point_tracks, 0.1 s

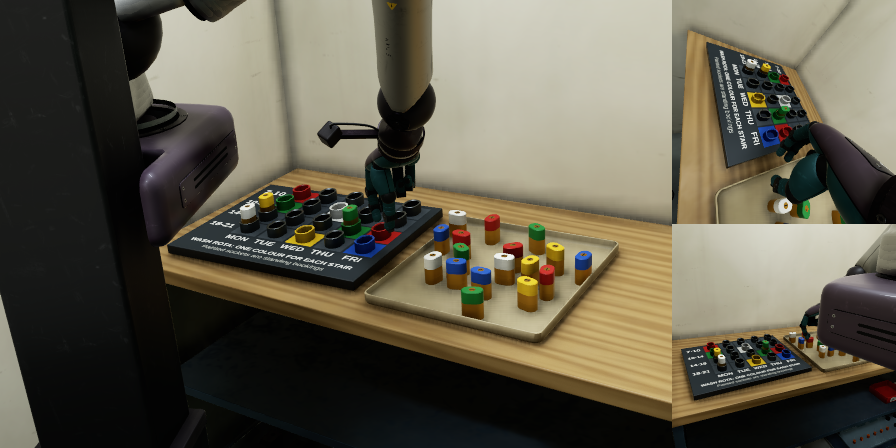R 74 -10 1351, 9 92 39, -19 -37 91, 27, tips 14 26 124, 23 68 126, 6 68 125, -10 41 66, -21 39 60. Camera 629, -9 -92 -39
0: (378.6, 140.7, 1.304)
1: (388.2, 222.3, 1.330)
2: (380.7, 211.1, 1.372)
3: (0.014, 0.026, 0.124)
4: (0.023, 0.068, 0.126)
5: (0.006, 0.068, 0.125)
6: (-0.010, 0.041, 0.066)
7: (-0.021, 0.039, 0.060)

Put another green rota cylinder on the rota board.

0: (411.7, 149.6, 1.252)
1: (418.3, 234.8, 1.277)
2: (414.8, 222.0, 1.320)
3: (0.015, 0.026, 0.124)
6: (-0.010, 0.040, 0.066)
